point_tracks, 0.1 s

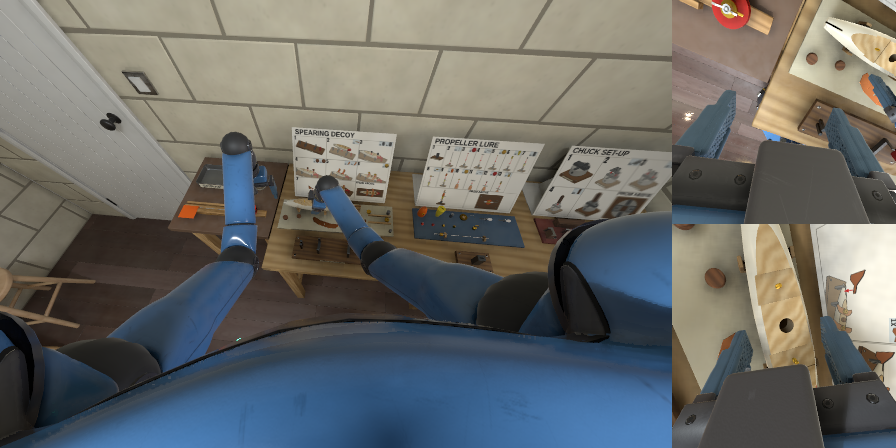R -87 -89 971, -26 17 95, 12 -97 21, 72. L -270 -102 804, 0 49 87, 99 -13 7, 94. Camera 863, 0 -49 -87
0: (320.5, 194.3, 0.857)
1: (313.4, 212.6, 0.961)
2: (316.4, 192.5, 0.980)
10: (248.5, 171.6, 0.699)
11: (275.8, 192.7, 0.808)
12: (243.6, 196.4, 0.800)

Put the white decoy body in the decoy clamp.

0: (320.9, 195.5, 0.868)
1: (314.5, 209.0, 0.977)
2: (316.2, 197.7, 0.987)
10: (248.5, 171.7, 0.699)
11: (275.8, 192.8, 0.808)
12: (243.6, 196.5, 0.800)
